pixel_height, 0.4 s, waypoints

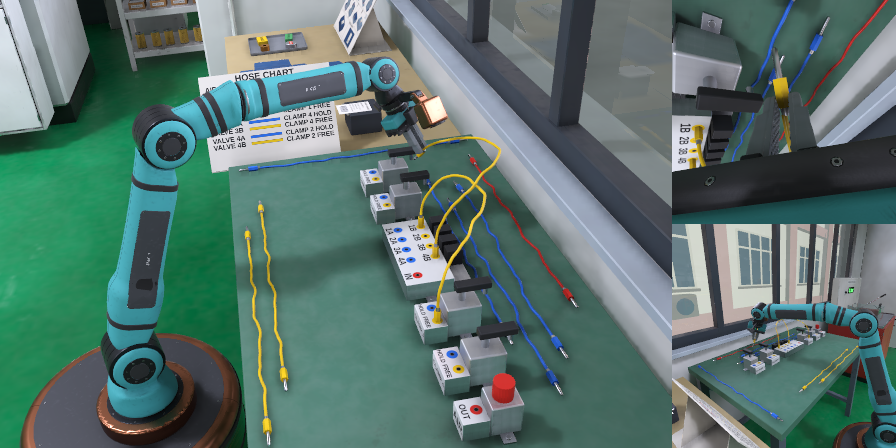R 165 837 1598, 45 89 -9, 63 -24 74, 11. Base. Camera 1001, -4 55 83, 100 7 0

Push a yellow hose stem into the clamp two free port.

R391154174463460458489 B500500500
